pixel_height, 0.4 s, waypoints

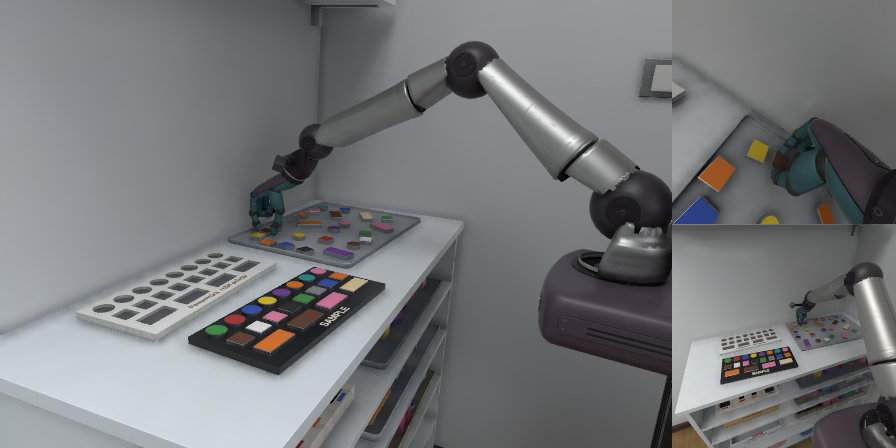R -142 342 1171, 0 100 0, -89 0 46, 12, tips 15 28 124, 16 66 125, 6 44 71, -10 40 63, -21 39 57. Base. Camera 362, 1 27 96, 100 -5 0

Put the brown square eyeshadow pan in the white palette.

R266221034500500500488t501512497i501489497m500500495r500501495l500500496 B500500500
